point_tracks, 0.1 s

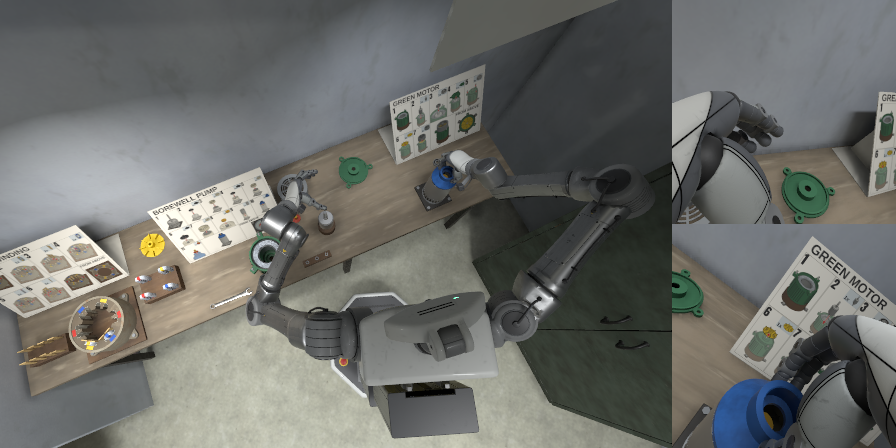R 412 -190 1315, -1 28 96, -42 -87 25, 47, tips 13 17 134, 26 79 136, 7 81 135, -11 46 60. L -57 -118 1228, 73 -6 68, 32 91 -27, 104, tips 8 15 130, 25 -117 132, 7 -117 133, -12 -118 128. Base. Camera 1436, -1 -28 -96
0: (457.0, 157.0, 1.199)
1: (450.7, 179.4, 1.306)
2: (441.6, 164.3, 1.323)
3: (0.013, 0.017, 0.134)
4: (0.026, 0.079, 0.136)
5: (0.007, 0.081, 0.135)
6: (-0.011, 0.046, 0.060)
10: (290.1, 188.4, 1.146)
11: (324.0, 204.8, 1.211)
12: (313.1, 173.3, 1.245)
13: (0.008, 0.015, 0.130)
14: (0.025, -0.117, 0.132)
15: (0.007, -0.117, 0.133)
16: (-0.012, -0.118, 0.128)
base: (0.000, 0.000, 0.000)

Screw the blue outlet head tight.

0: (457.3, 157.9, 1.198)
1: (446.9, 179.0, 1.306)
2: (446.5, 166.0, 1.321)
3: (0.013, 0.038, 0.130)
4: (0.024, 0.066, 0.133)
5: (0.007, 0.066, 0.131)
6: (-0.011, 0.045, 0.060)
10: (290.1, 188.6, 1.146)
11: (324.1, 204.9, 1.211)
12: (313.1, 173.4, 1.244)
14: (0.025, -0.118, 0.132)
16: (-0.012, -0.117, 0.129)
